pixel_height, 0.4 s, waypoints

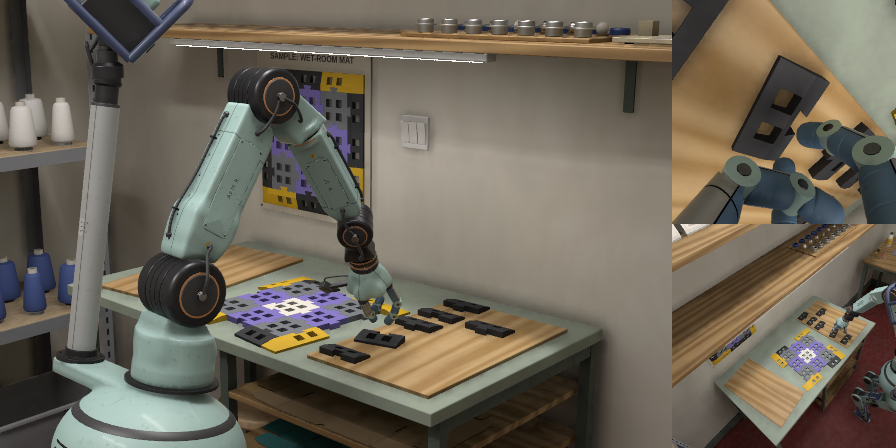R 88 689 2018, 20 91 35, 45 -41 80, 29, tips 0 28 103, 17 10 147, -17 10 147. Base. Camera 749, 0 23 97, 100 0 0

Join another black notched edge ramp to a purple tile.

R376337021500499500499t500500499i500500500m500500500 B500500500
